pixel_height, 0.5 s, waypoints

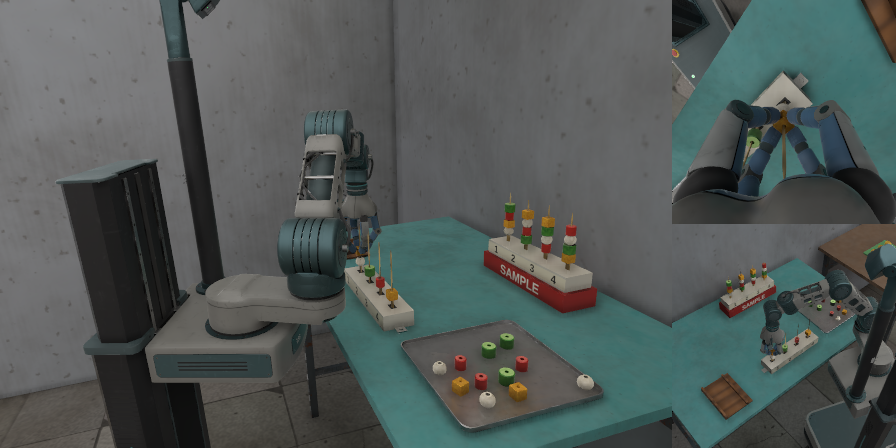R 42 457 1250, 0 100 -1, 96 0 27, 19, tips 0 -20 157, 19 0 156, 0 18 157, -18 0 156. Base. Camera 574, -2 29 96, 100 6 0

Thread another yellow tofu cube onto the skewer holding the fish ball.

R359247113500500500501t500498500i502500500m500502500r498500500 B500500500
